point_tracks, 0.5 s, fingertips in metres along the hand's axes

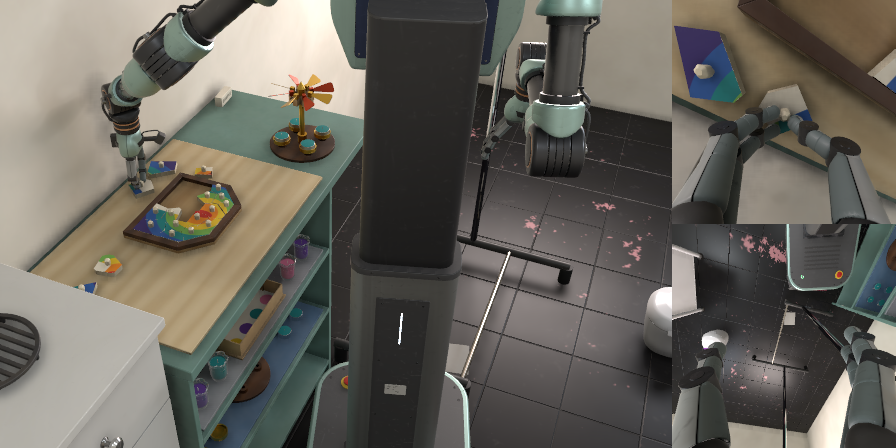R 414 -162 1768, -1 78 63, -100 -7 7, 126, tips 0 -75 146, 12 74 147, -12 74 147. L -485 -107 1894, -1 77 63, 9 63 -77, 8, tips 0 13 146, 12 -12 147, -12 -11 147. Base. Camera 1955, 1 -78 -63
0: (525.2, 106.0, 1.692)
1: (549.2, 153.9, 1.763)
2: (484.3, 149.9, 1.773)
3 thumb: (0.000, -0.075, 0.146)
4 index: (0.012, 0.074, 0.147)
5 middle: (-0.012, 0.074, 0.147)
10: (128.4, 137.6, 1.818)
11: (135.6, 182.5, 1.883)
12: (136.8, 175.8, 1.905)
13 thumb: (0.000, 0.013, 0.146)
14 index: (0.012, -0.012, 0.147)
15 middle: (-0.012, -0.011, 0.147)
base: (0.000, 0.000, 0.000)

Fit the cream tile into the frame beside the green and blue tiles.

0: (525.2, 106.1, 1.692)
1: (549.2, 153.9, 1.763)
2: (484.3, 150.0, 1.773)
10: (127.3, 129.9, 1.804)
11: (134.7, 174.4, 1.872)
12: (135.8, 169.6, 1.888)
13 thumb: (0.000, 0.007, 0.144)
14 index: (0.012, -0.007, 0.146)
15 middle: (-0.012, -0.006, 0.146)
